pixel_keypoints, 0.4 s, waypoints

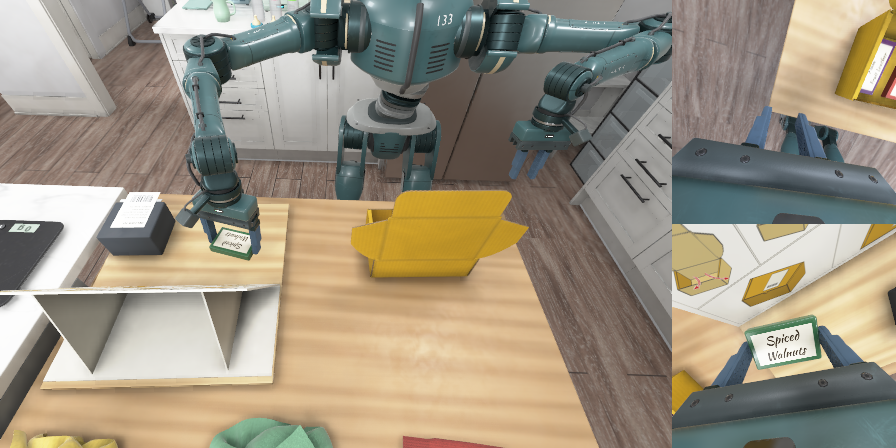R -214 38 668, -6 73 69, -96 -22 15, 89. L 447 -122 757, -1 74 67, -100 0 -2, 34. Base. Camera 660, 2 -64 -77

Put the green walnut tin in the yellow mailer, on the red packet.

R414442487443518492399503486 L708351500 B500500500
